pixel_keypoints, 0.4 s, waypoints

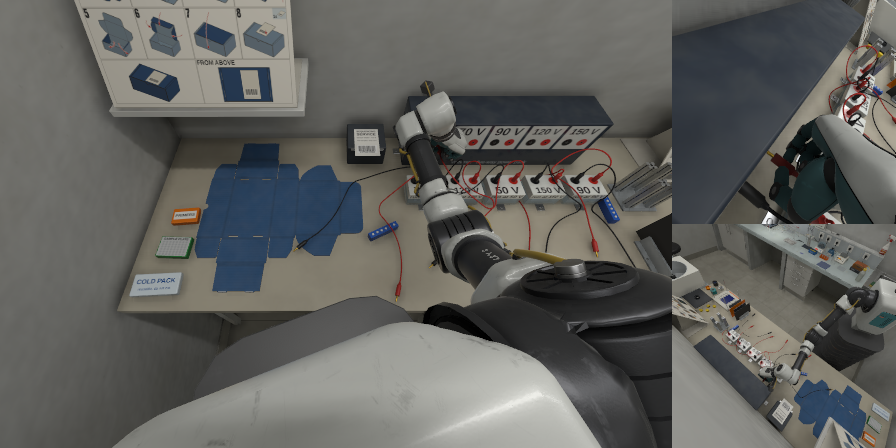R 300 -210 835, -13 34 93, 98 -12 18, 0, tips 20 38 106, 19 58 106, 6 45 63, -10 43 55, -22 42 51. Base. Head -20 60. Camera 714, 0 -49 -87

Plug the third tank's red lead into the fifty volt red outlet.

R619346508595386508601386507t502524482i505478483m500500500r500500500l500500500 B500500500
